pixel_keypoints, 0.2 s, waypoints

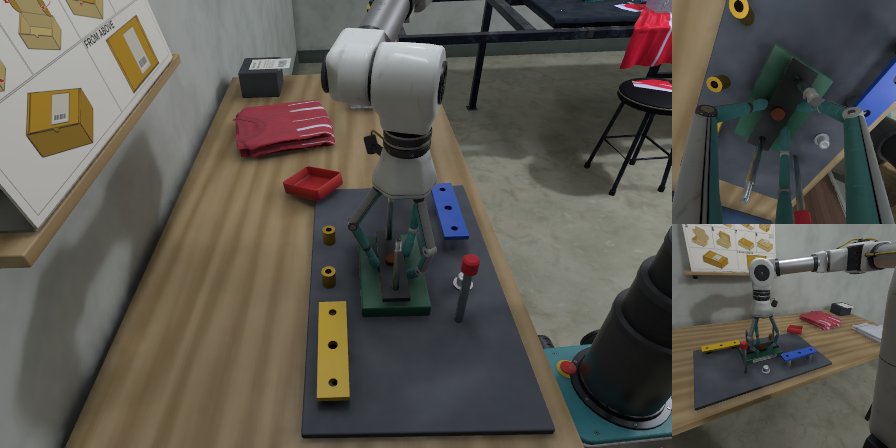R 97 59 697, 4 77 64, 100 -3 -3, 45, tips 0 -34 199, 23 14 198, -22 14 198. Camera 542, -4 -77 -64

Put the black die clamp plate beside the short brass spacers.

R566444479545540481578539481t500512498i497495499m502493499
